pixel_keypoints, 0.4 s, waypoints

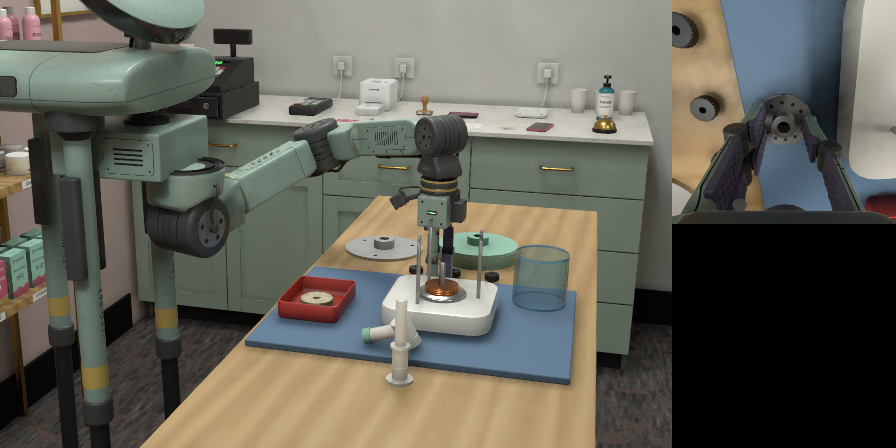R 176 86 1600, 0 96 28, -36 26 -90, 36. Base. Camera 564, 0 -96 -28

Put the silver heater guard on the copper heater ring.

R600472500600567493596574507 B500500500
